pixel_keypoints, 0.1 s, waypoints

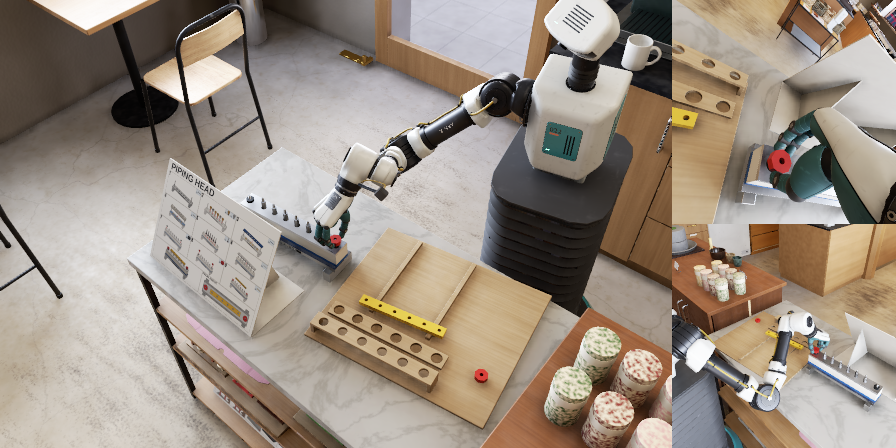R -3 39 1667, 6 69 72, -78 48 -40, 24, tips 13 25 124, 23 64 126, 5 64 126, -10 42 56, -22 42 51. Base. Camera 2160, -6 -69 -73

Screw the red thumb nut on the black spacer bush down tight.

R495472500507513502490530499t500493500i500509500m500508500r500499502l501499502 B500500500
